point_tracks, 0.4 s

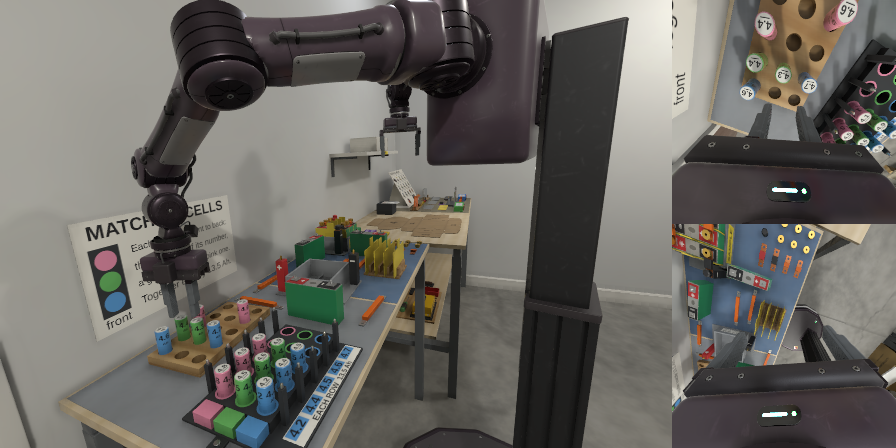R 229 -253 1081, 6 97 22, 100 -5 -4, 110. L -308 174 613, 6 97 22, 100 -4 -7, 35. Base. Camera 407, -5 -97 -22
0: (398.6, 116.9, 1.055)
1: (380.8, 153.3, 1.084)
2: (417.4, 151.1, 1.079)
10: (172.5, 252.6, 0.586)
11: (196.1, 308.7, 0.611)
12: (170.1, 309.3, 0.615)
base: (0.000, 0.000, 0.000)

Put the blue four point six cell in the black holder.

0: (398.7, 116.8, 1.055)
1: (380.9, 153.2, 1.083)
2: (417.5, 151.0, 1.079)
10: (149.1, 257.3, 0.600)
11: (175.0, 309.3, 0.636)
12: (145.0, 315.6, 0.616)
